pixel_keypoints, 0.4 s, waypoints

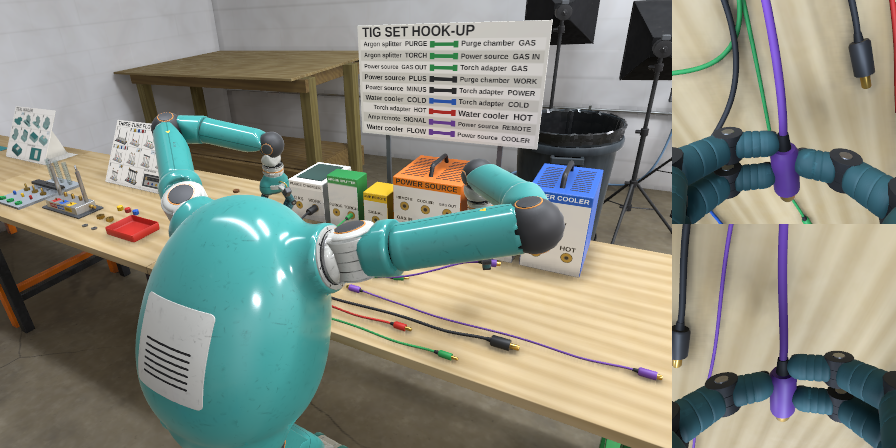R 364 97 1166, 20 88 42, 17 -46 87, 9, tips 0 -15 129, 12 10 131, -12 12 130. L -180 -22 1457, 0 84 54, -82 30 -48, 9, tips 0 15 128, 12 -11 130, -12 -12 130. Base. Camera 762, -7 -89 -44

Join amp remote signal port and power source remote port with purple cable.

R637462488642531495639525488t500516489i500487491m500485491 L444412477444468482450465476t500486492i500511494m500513493
